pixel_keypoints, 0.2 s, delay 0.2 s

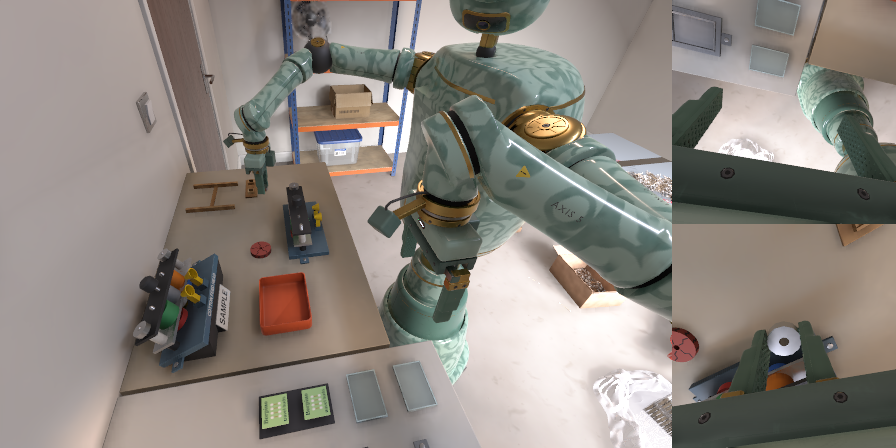R -219 -112 963, -2 77 64, 7 -64 77, 28. L 126 79 462, -2 77 63, -20 -62 76, 110. Base. Camera 1528, 2 -77 -63

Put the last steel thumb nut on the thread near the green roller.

R434390405439455417439443411 L605481500 B500500500
